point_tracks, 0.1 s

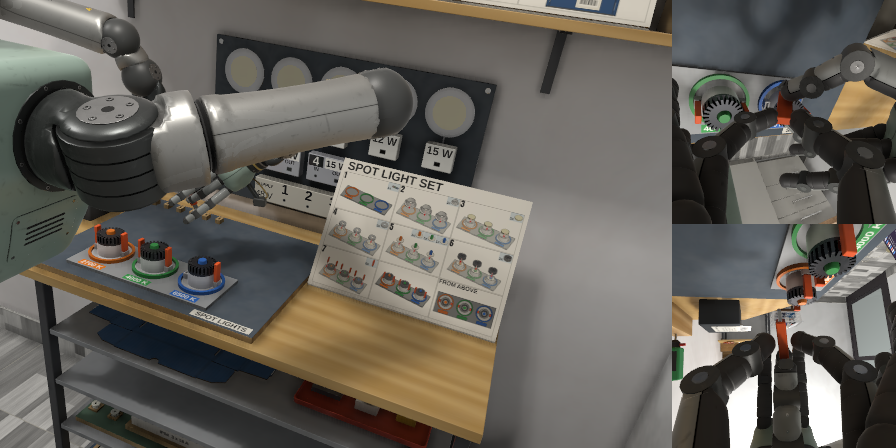R -301 -61 1123, -84 47 29, -9 40 -91, 12, tips 0 -16 145, 23 85 142, 0 13 147, -23 85 141. L -320 -82 1117, 29 91 29, 94 -22 -26, 8, tips 0 14 144, 23 -86 142, 0 -12 146, -23 -87 141. Base. Camera 626, 13 -90 -41
0: (238.2, 166.4, 1.088)
1: (196.7, 191.7, 1.137)
2: (191.7, 197.0, 1.108)
3: (0.000, -0.016, 0.145)
4: (0.023, 0.085, 0.142)
5: (0.000, 0.013, 0.147)
6: (-0.023, 0.085, 0.141)
10: (162.8, 130.3, 1.083)
11: (190.0, 183.2, 1.114)
12: (178.8, 186.2, 1.121)
13: (0.000, 0.014, 0.144)
14: (0.023, -0.086, 0.142)
15: (0.000, -0.012, 0.146)
16: (-0.023, -0.087, 0.141)
base: (0.000, 0.000, 0.000)

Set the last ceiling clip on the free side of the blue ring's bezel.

0: (240.9, 165.9, 1.087)
1: (199.9, 190.4, 1.140)
2: (193.5, 197.4, 1.102)
3: (0.000, -0.021, 0.145)
4: (0.023, 0.098, 0.134)
5: (0.000, 0.019, 0.147)
6: (-0.023, 0.099, 0.132)
10: (162.7, 130.3, 1.083)
11: (188.5, 183.6, 1.115)
12: (180.3, 185.8, 1.120)
13: (0.000, -0.005, 0.135)
14: (0.023, -0.084, 0.143)
15: (0.000, 0.018, 0.130)
16: (-0.023, -0.085, 0.142)
